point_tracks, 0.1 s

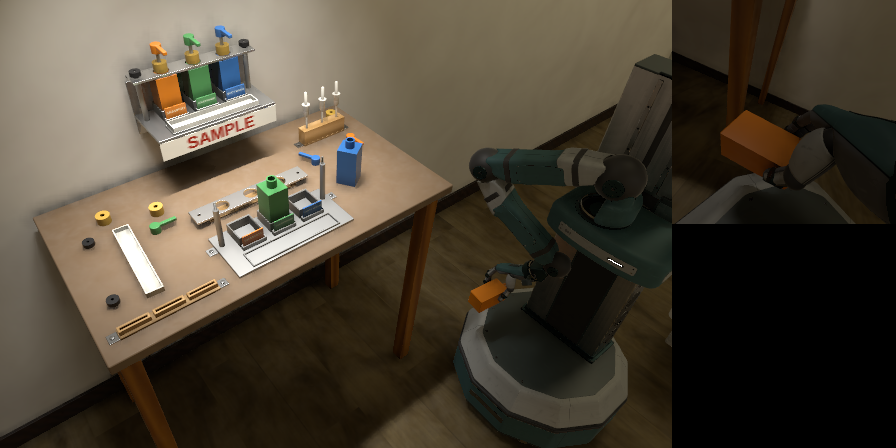R 511 216 1672, -30 80 52, -48 -60 64, 48, tips 15 16 124, 21 79 125, 4 79 125. Base. Camera 1720, 2 -74 -67
0: (511.1, 261.8, 1.609)
1: (500.6, 297.3, 1.650)
2: (486.4, 283.1, 1.693)
3: (0.015, 0.016, 0.124)
4: (0.021, 0.079, 0.125)
5: (0.004, 0.079, 0.125)
base: (0.000, 0.000, 0.000)

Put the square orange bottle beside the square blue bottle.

0: (513.0, 256.7, 1.594)
1: (500.7, 291.1, 1.639)
2: (489.4, 279.9, 1.673)
3: (0.018, 0.056, 0.111)
4: (0.020, 0.051, 0.118)
5: (0.004, 0.064, 0.121)
